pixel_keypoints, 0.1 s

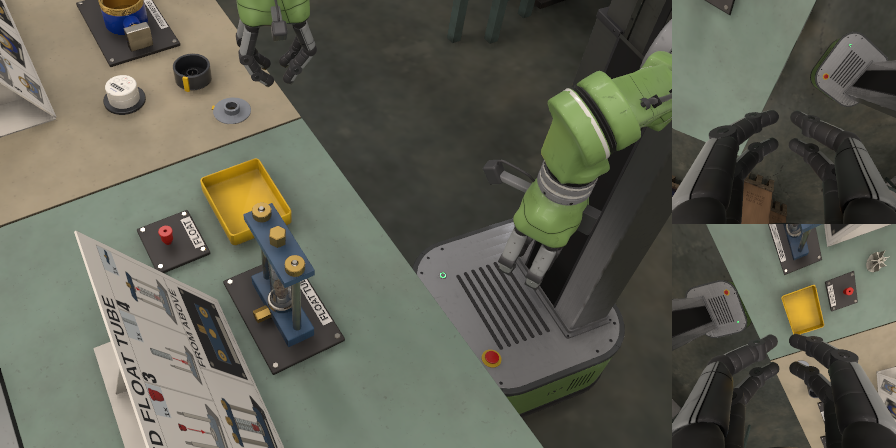R -84 -221 1021, -2 61 79, -98 13 -13, 12, tips 18 -14 146, 18 14 147, -18 14 147, -18 -14 147. L 245 49 922, -5 61 79, 57 -63 52, 12, tips 18 14 146, 18 -14 146, -18 -14 146, -18 14 146. Base. Camera 962, 2 -61 -79

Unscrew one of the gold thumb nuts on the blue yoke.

R436155501453261501428266501t500500500i500500500m500500500r500500500 L717464501695541501685566501t500500500i500500500m500500500r500500500 B505506505
